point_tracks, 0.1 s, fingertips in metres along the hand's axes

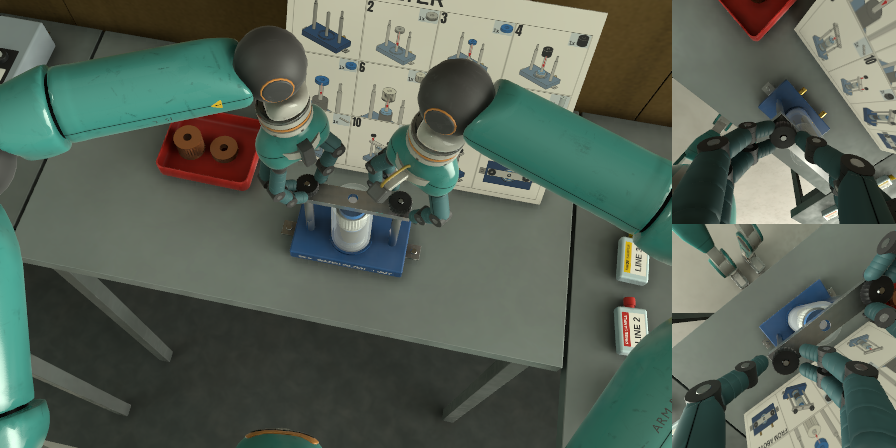R 85 -30 821, -12 38 91, -69 -70 20, 33, tips 0 -26 145, 12 25 147, -12 24 146. L -37 -54 833, 11 43 90, 84 -52 15, 20, tips 0 20 145, 12 -17 145, -12 -16 145. Base. Camera 905, 0 -41 -91
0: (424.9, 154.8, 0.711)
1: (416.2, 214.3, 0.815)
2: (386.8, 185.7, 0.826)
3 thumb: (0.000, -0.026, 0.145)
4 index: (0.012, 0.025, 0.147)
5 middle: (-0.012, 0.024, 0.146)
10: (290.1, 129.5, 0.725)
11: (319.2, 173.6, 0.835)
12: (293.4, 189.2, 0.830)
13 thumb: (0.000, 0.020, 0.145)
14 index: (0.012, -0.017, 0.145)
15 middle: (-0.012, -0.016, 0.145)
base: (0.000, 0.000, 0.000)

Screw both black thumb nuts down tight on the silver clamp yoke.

0: (425.0, 154.6, 0.712)
1: (420.9, 206.5, 0.822)
2: (381.8, 192.5, 0.822)
5 middle: (-0.012, 0.025, 0.147)
10: (291.7, 129.7, 0.726)
11: (317.2, 180.6, 0.833)
12: (298.7, 182.9, 0.834)
13 thumb: (0.000, -0.004, 0.134)
14 index: (0.012, -0.001, 0.140)
15 middle: (-0.012, -0.002, 0.140)
